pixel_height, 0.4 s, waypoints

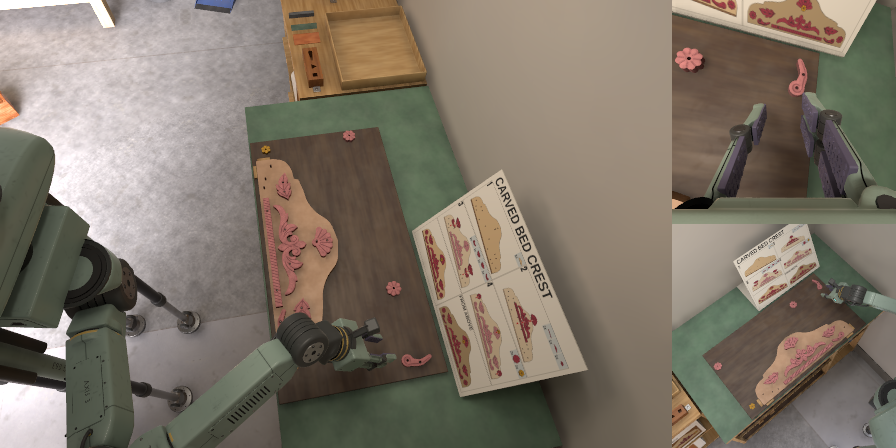R 119 908 153, 63 77 7, 31 -18 -93, 39. Base. Camera 1004, 3 90 44, 100 -3 0

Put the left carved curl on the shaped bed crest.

R386349093495441516500 B500500500
